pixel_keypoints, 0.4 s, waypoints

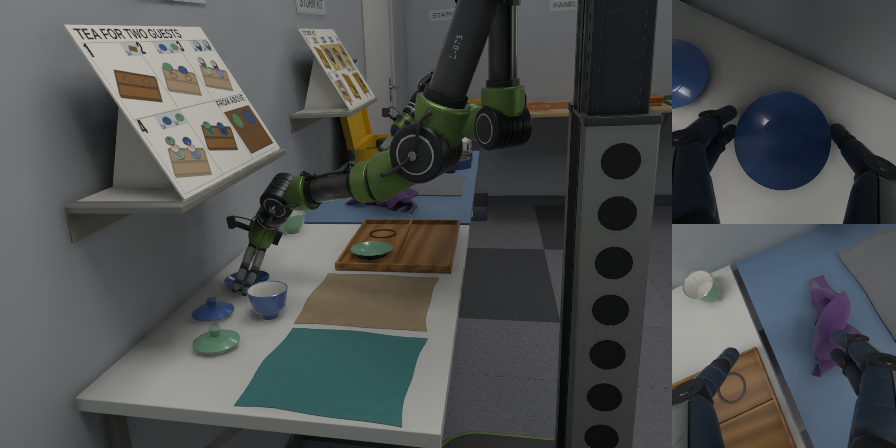R 144 -188 1698, -40 73 55, 56 -27 78, 101, tips 0 -60 146, 12 59 147, -12 59 147. L -212 122 1328, -41 89 20, -10 -26 96, 101, tips 0 59 146, 12 -59 147, -12 -59 147. Base. Camera 511, -7 -95 -29

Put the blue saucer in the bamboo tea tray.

R568351500537408498559396502t500499500i500500500m500501500 L427508500408567492405590508t500491501i500507501m500508501 B500500500
